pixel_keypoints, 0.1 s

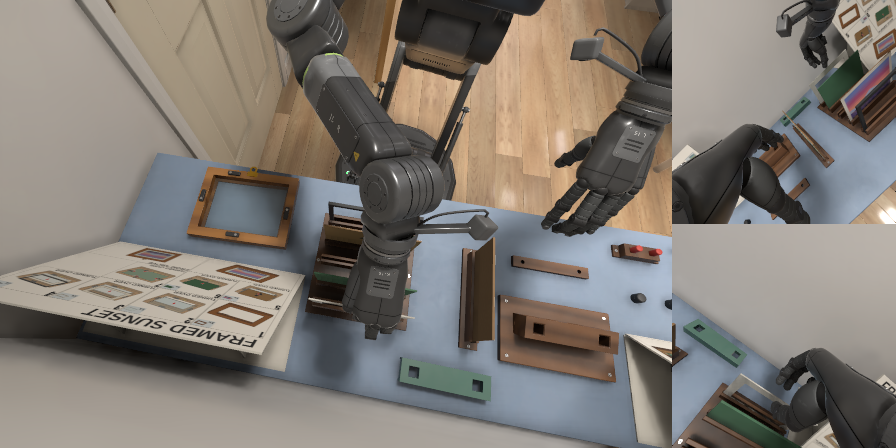R 66 126 498, -1 34 94, -18 93 -34, 23, tips 15 28 124, 23 66 125, 6 66 125, -10 40 66, -21 39 60. L 352 -51 506, -1 35 94, 35 -88 33, 96, tips 15 12 123, 21 -106 124, 4 -106 125, -13 -107 122, -28 -104 102. Base. Camera 1446, 1 -35 -94

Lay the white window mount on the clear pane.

R555608498544603498540645497t501499500i500501499m500499500r500500501l500500500 L782387500723407500714499500 B500500500
